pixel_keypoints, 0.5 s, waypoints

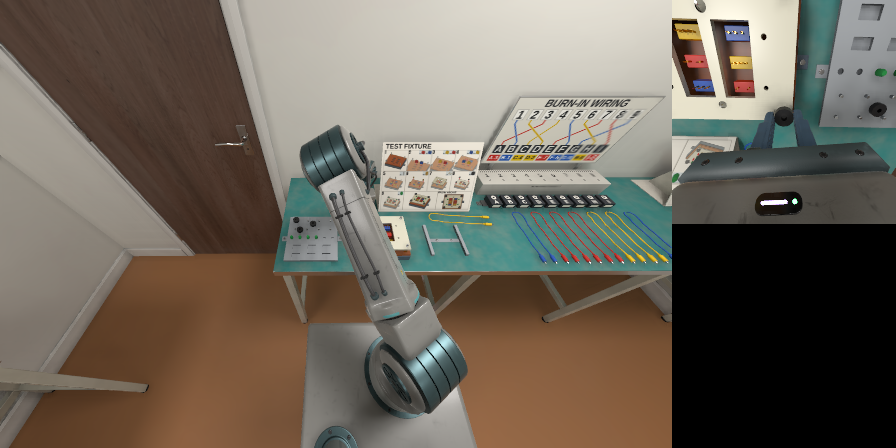R 86 -37 904, 0 63 78, -99 8 -7, 26. Base. Camera 1572, 0 -63 -78

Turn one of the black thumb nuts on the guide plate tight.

R523452502527484501513485502 B500500500
